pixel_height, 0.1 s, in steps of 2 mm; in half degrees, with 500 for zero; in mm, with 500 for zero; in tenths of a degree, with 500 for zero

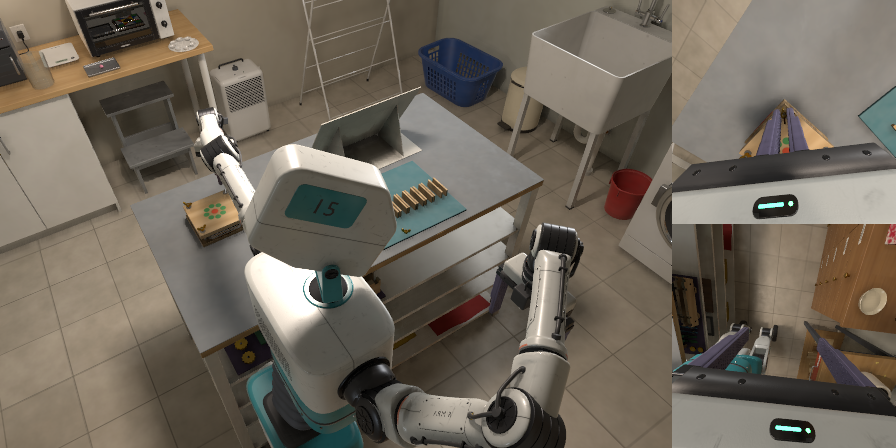R 331 893 562, 0 100 0, 50 0 -86, 128. L -435 1171 1369, 0 100 0, 99 0 -14, 12. Base. Camera 2132, -3 72 70, 100 4 0

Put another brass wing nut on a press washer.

R519330619 L223180480500500500488 B500500500
